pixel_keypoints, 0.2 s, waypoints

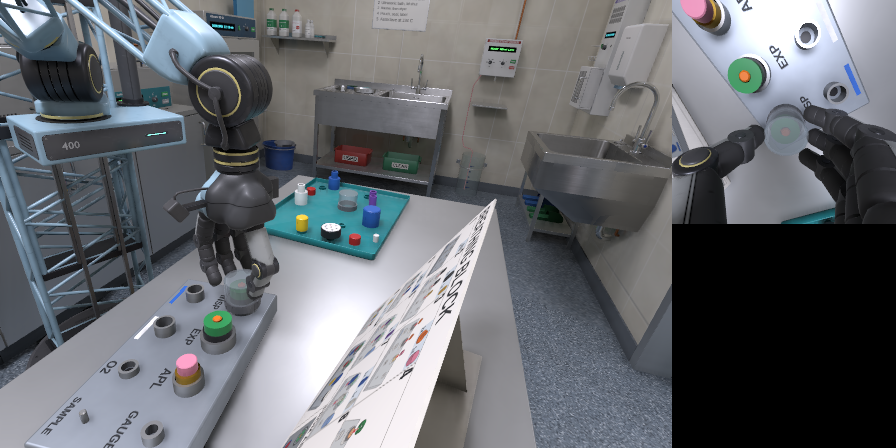R -146 81 587, -6 90 43, -68 -36 64, 50, tips 0 -35 175, 30 31 177, 0 38 178, -30 31 177. Base. Camera 439, 6 -90 -43

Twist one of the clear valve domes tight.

R402471500408590500403563501t500511497i500496499m500489498r500496499
